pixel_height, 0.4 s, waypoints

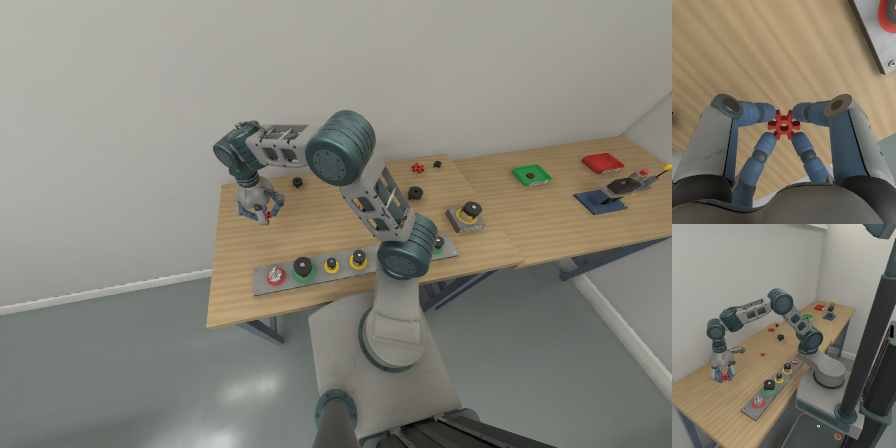R -237 600 441, 0 100 1, -95 0 -30, 34, tips 0 -27 156, 27 0 157, 0 27 157, -27 0 156. Base. Head -12 56. Camera 686, 0 83 56, 100 0 0

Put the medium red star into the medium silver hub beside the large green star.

R267246086499566500485t500507497i490500496m500488494r511500496 E501499
